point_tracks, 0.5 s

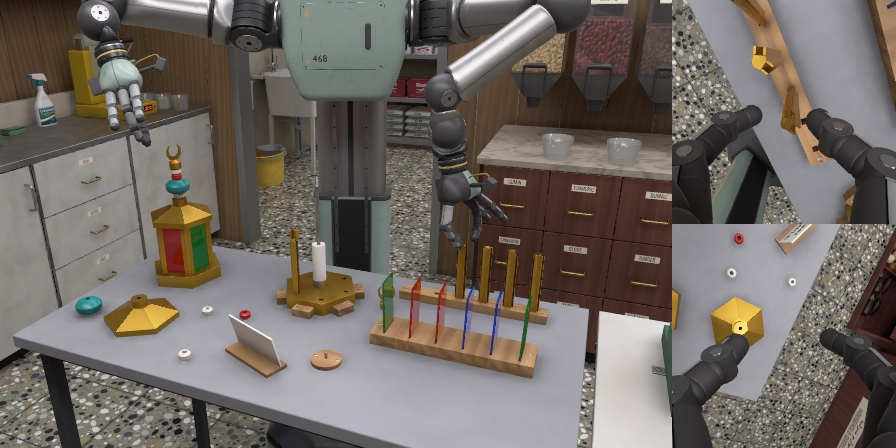R -378 -172 1154, 34 94 5, 12 1 -99, 53, tips 0 -36 145, 23 103 129, 0 35 147, -23 103 129. L 276 29 1263, 22 95 23, -78 31 -55, 32, tips 0 26 145, 23 -103 129, 0 -24 147, -23 -102 130. Base. Camera 1489, -2 -93 -36
0: (118.5, 75.7, 1.148)
1: (144.1, 137.2, 1.190)
2: (136.4, 131.8, 1.118)
3: (0.000, -0.036, 0.145)
4: (0.023, 0.103, 0.129)
5: (0.000, 0.035, 0.147)
6: (-0.023, 0.103, 0.129)
10: (455.2, 182.4, 1.236)
11: (456.7, 240.8, 1.249)
12: (472.9, 232.9, 1.278)
13: (0.000, 0.026, 0.145)
14: (0.023, -0.103, 0.129)
15: (0.000, -0.024, 0.147)
16: (-0.023, -0.102, 0.130)
base: (0.000, 0.000, 0.000)

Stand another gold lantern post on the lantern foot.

0: (118.4, 75.9, 1.148)
1: (144.1, 137.4, 1.190)
2: (136.3, 132.0, 1.117)
4: (0.023, 0.102, 0.129)
5: (0.000, 0.034, 0.147)
6: (-0.023, 0.102, 0.129)
10: (454.2, 193.3, 1.242)
11: (458.1, 250.1, 1.260)
12: (469.5, 244.3, 1.280)
13: (0.000, 0.018, 0.145)
15: (0.000, -0.015, 0.147)
16: (-0.023, -0.102, 0.129)
